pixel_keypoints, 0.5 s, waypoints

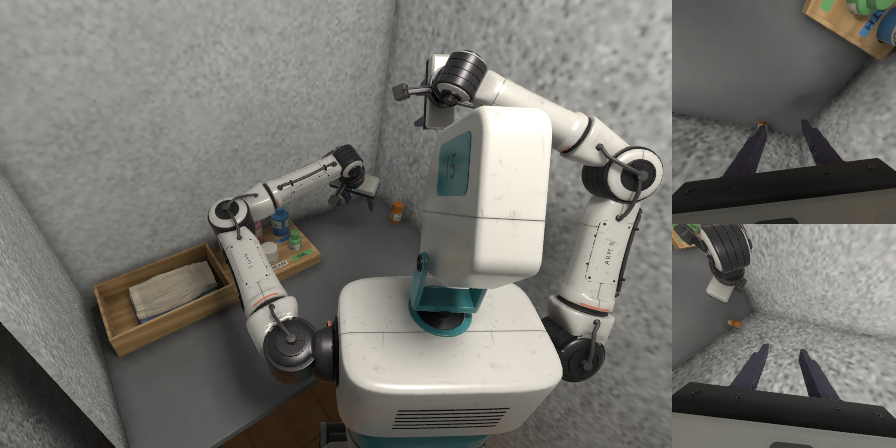R 192 -261 866, -2 -11 99, 3 -99 -11, 57. L 72 -64 1152, 18 33 93, -91 -30 28, 64. Base. Camera 1666, 4 -75 -66

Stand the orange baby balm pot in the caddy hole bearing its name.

R599308500 L551434600548453591569470578 B500500500
